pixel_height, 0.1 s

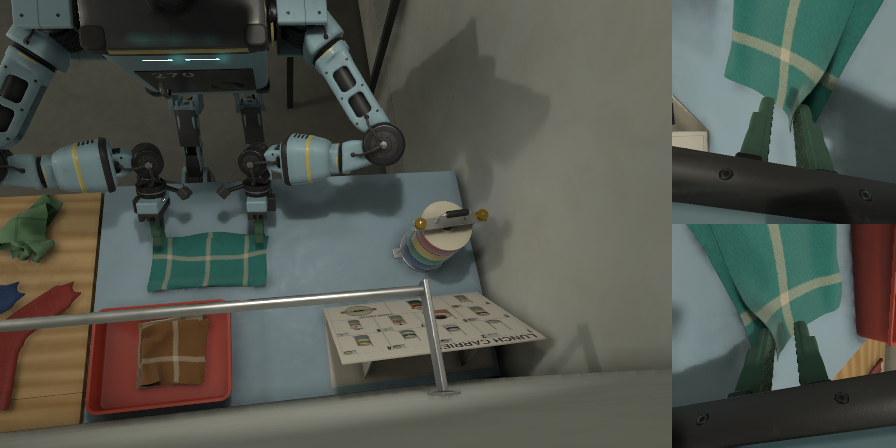R -345 1071 359, 4 73 -68, 4 -68 -73, 20. L -93 1070 375, 4 73 -68, -5 68 73, 20. Base. Camera 1106, 9 93 36, 99 -10 0

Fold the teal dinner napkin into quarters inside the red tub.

R157233050507499500500 L258229050507499500500
